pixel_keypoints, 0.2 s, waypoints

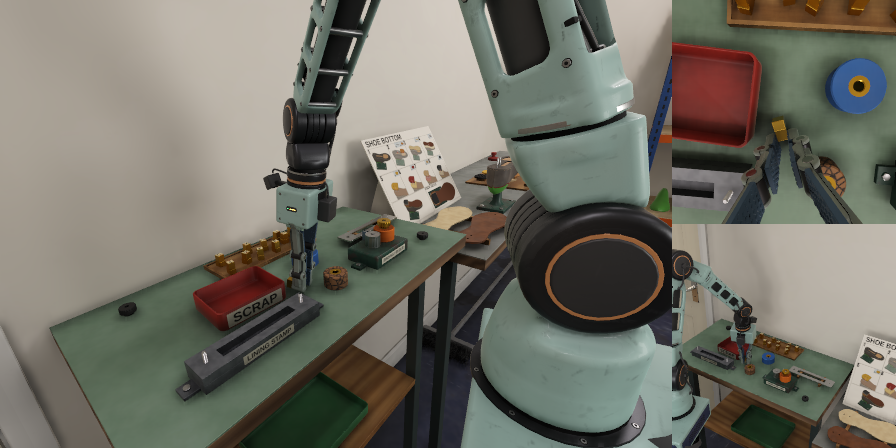R -62 99 630, -8 91 41, 38 -35 86, 12. Base. Camera 343, -5 -93 -36

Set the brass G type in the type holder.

R467472487463567496468560480 B500500500
